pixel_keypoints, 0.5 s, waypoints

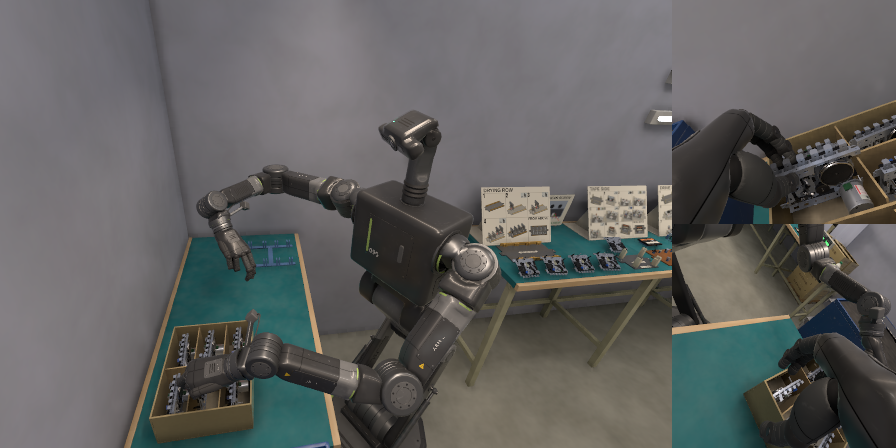R -293 146 1044, -3 90 44, 74 32 -60, 64, tips 15 8 124, 23 86 125, 7 87 126, -10 40 66, -22 39 60. L -327 375 801, -41 64 65, 90 15 42, 10, tips 15 -34 124, 24 -58 125, 5 -62 125, -10 -42 56, -22 -42 51. Base. Camera 1686, 8 -86 -50

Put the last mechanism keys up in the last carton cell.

R402518500397559503415577497i500499500m500499500r500501499l501500500 L376730540371753533363754539t503477491i498510496m500517491r500500500l500500500 B500500500
